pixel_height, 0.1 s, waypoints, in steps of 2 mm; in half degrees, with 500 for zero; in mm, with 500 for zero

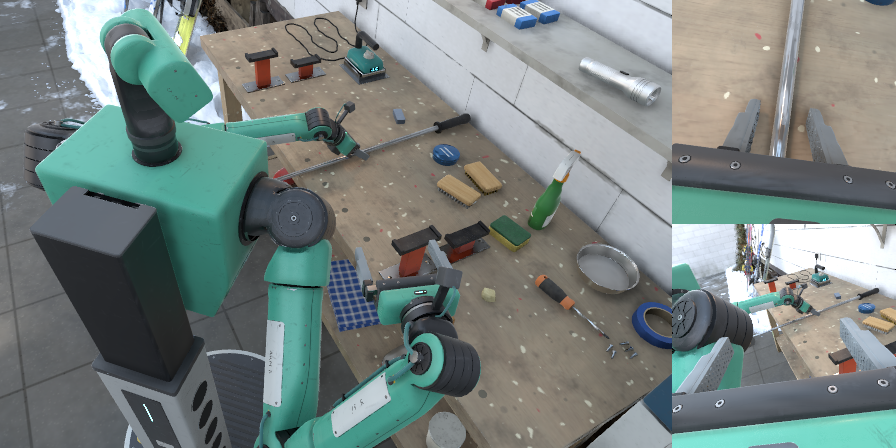R 127 600 509, -18 12 98, 98 1 18, 110. L 125 970 1232, 64 69 34, 47 0 -88, 48. Camera 1891, 4 73 69, 100 -5 0

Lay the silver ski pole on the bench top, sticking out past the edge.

R396252645 L359152457500500500500
